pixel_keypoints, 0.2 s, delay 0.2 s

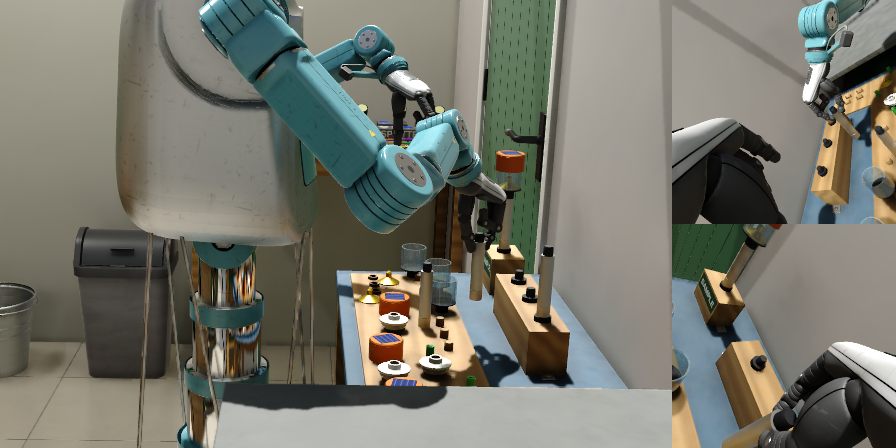R 243 33 1728, -3 97 26, 85 -11 52, 8, tips 15 30 124, 16 61 125, 7 45 62. L 159 -167 1972, 14 99 6, -63 4 78, 72, tips 15 12 123, 15 -105 124, 6 -44 74. Base. Camera 1404, 3 -97 -26

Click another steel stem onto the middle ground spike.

R691389494681495496691493493t501514496i502488496m500500500 L572277500t500500500i500500501m500500500
